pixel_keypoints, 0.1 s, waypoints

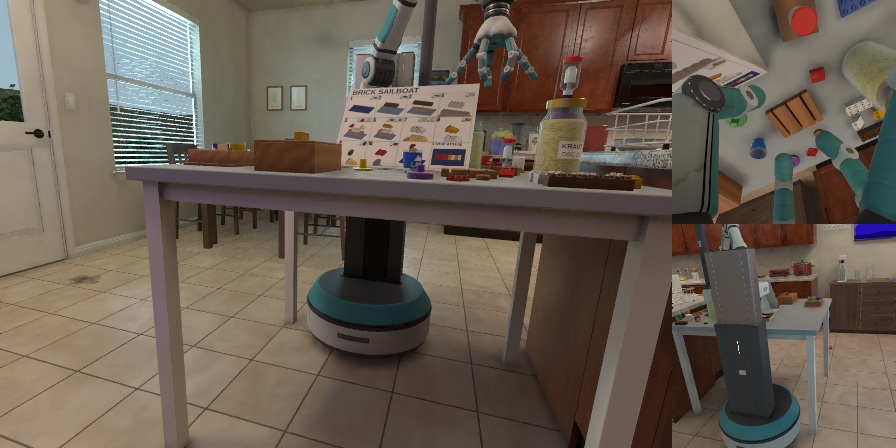R 416 -387 914, -4 99 11, -22 10 -97, 60, tips 0 -38 147, 112 -36 130, 23 30 147, -22 30 147, -106 -34 136. Base. Camera 888, 3 -98 -21

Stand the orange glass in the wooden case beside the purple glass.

R680208499667286503686270492t500500500i500500500m500500500r500500500l496499496 B500500500
